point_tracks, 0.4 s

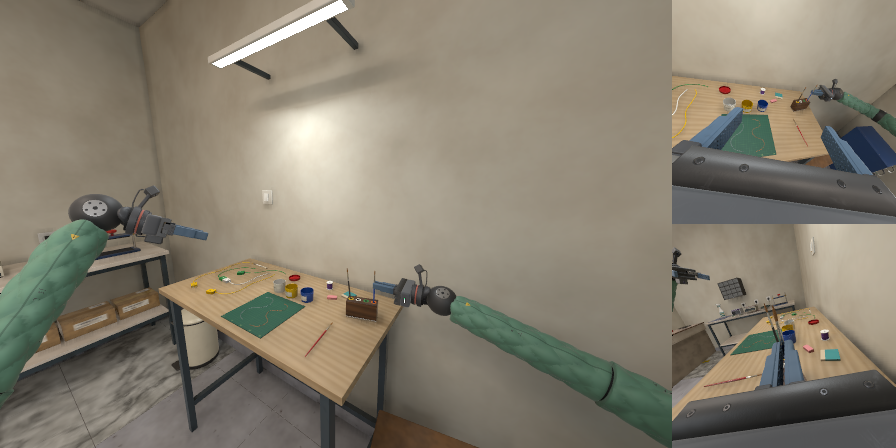R 144 216 788, -88 -10 46, 47 -16 87, 4. L -385 29 634, 77 26 58, 59 3 -81, 110. Camera 492, 0 -98 -19
0: (411.4, 292.6, 0.733)
1: (374.8, 285.8, 0.778)
2: (377.0, 283.0, 0.799)
10: (145.6, 222.2, 0.565)
11: (201.7, 234.9, 0.582)
12: (196.9, 232.0, 0.687)

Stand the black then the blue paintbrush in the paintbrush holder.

0: (411.9, 292.8, 0.732)
1: (374.4, 287.1, 0.768)
2: (378.2, 282.0, 0.806)
10: (145.7, 222.3, 0.565)
11: (201.7, 235.0, 0.582)
12: (197.0, 232.1, 0.687)
